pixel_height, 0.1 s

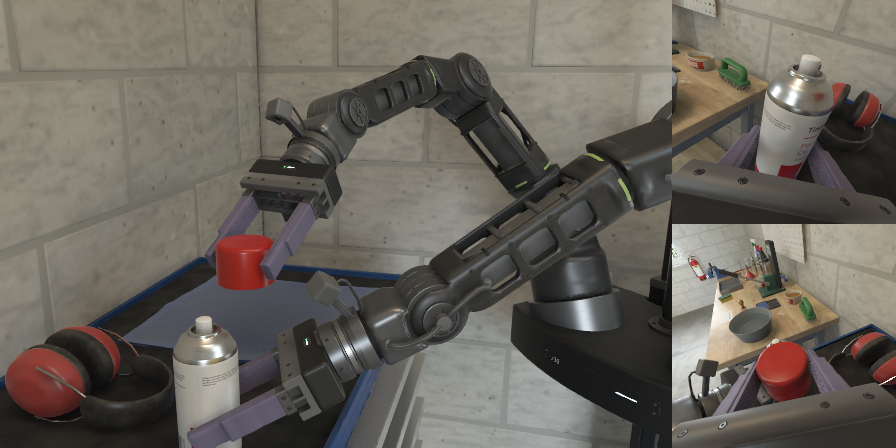R -103 212 659, -40 53 -75, -88 0 48, 64. L -137 357 575, -90 43 -13, -15 0 99, 65. Camera 408, 0 25 97, 100 0 0

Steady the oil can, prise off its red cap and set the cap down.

R260274165500485500486 L205416051500500500484
